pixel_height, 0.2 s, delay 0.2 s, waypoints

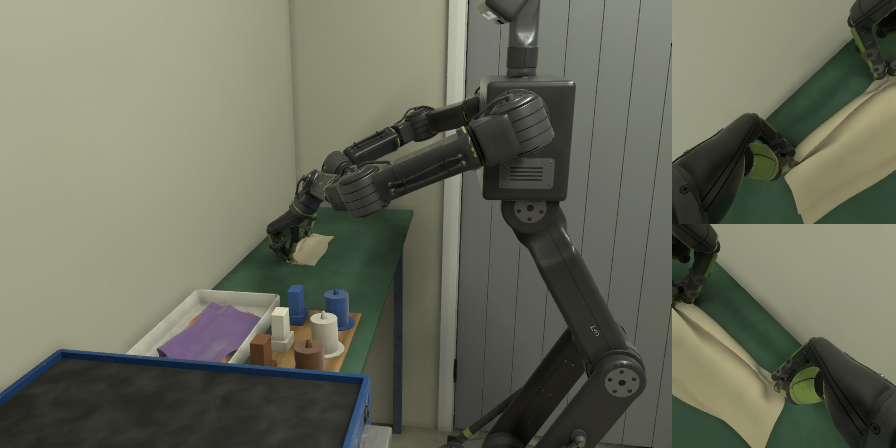R -105 514 1694, 0 100 0, -100 0 3, 0, tips 14 38 125, 25 49 125, 7 53 126, -10 40 59, -21 40 54. L -142 516 1501, 1 100 1, 94 -1 -34, 0, tips 15 -40 124, 24 -50 126, 6 -48 124, -10 -41 57, -22 -41 51. Base. Camera 532, -1 28 96, 100 2 0

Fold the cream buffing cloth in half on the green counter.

R304232018500500499500t507541478i491480490m497479487r500501498l500501498 L285254018500500499500t505463479i494519491m498516490r499499499l500500500 B500500500
